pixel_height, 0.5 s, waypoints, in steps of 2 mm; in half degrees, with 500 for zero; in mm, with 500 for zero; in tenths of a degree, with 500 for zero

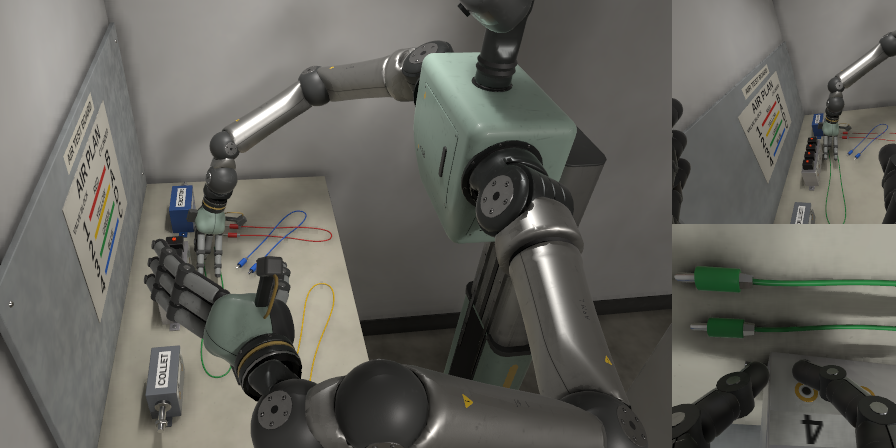R -313 1009 1104, -31 94 -12, 39 1 -92, 15, tips 0 -19 145, 23 100 131, 0 13 147, -23 100 131. L -110 455 469, -42 10 90, 87 34 36, 126, tips 0 76 145, 23 -74 147, 0 -74 147, -23 -74 147. Base. Camera 1939, 3 63 78, 100 -5 0

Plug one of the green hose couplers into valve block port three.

R198254459500509500485t500511500i500503498m500491500r500503498 L221268742500500500500 B500500500
